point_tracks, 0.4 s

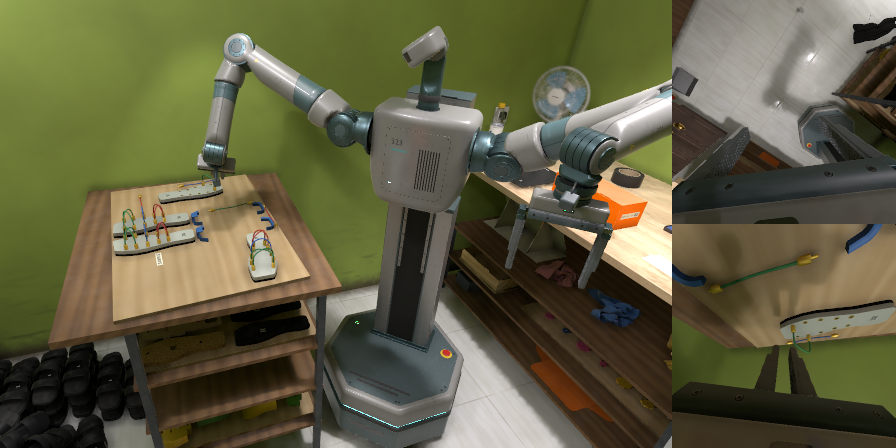R -454 -189 1694, -20 17 96, -98 -10 -19, 18. L 427 96 891, -4 86 51, -91 -25 34, 128. Base. Camera 833, 4 -86 -51
0: (216.2, 164.9, 1.578)
1: (223.0, 174.9, 1.698)
2: (212.9, 173.7, 1.690)
10: (562.4, 218.9, 0.830)
11: (506.6, 259.8, 0.917)
12: (584.3, 280.5, 0.866)
base: (0.000, 0.000, 0.000)

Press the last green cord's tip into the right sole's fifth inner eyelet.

0: (210.1, 167.7, 1.566)
1: (225.2, 180.1, 1.680)
2: (216.1, 177.7, 1.684)
10: (562.4, 218.8, 0.831)
11: (506.6, 259.7, 0.917)
12: (584.2, 280.3, 0.866)
